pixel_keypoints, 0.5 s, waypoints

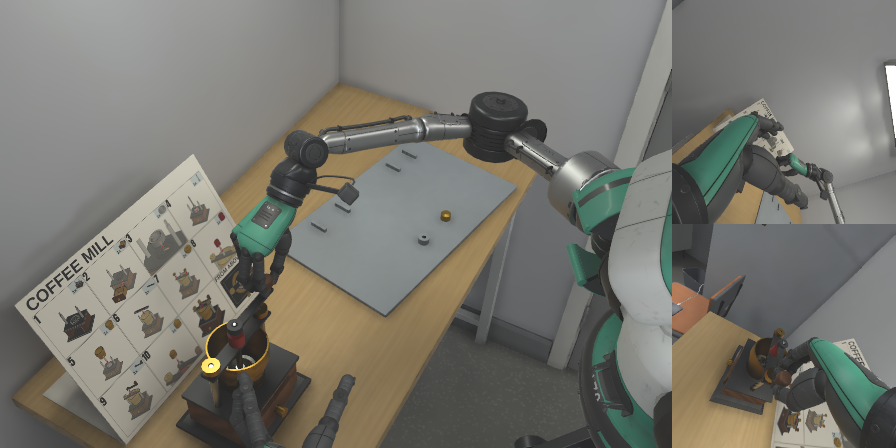R -110 93 1169, -6 80 60, -62 44 -64, 13, tips 15 32 124, 24 60 126, 5 60 125, -10 43 56, -22 42 51. L -46 181 829, 6 -80 60, 99 -3 -13, 96, tips 15 12 123, 21 -106 124, 4 -106 125, -13 -107 122, -28 -104 102. Base. Camera 1096, 0 -73 -69

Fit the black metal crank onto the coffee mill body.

R429503502435584500426594508t502518494i498488496m500493497r500500500l500500500 L448881500 B500500500
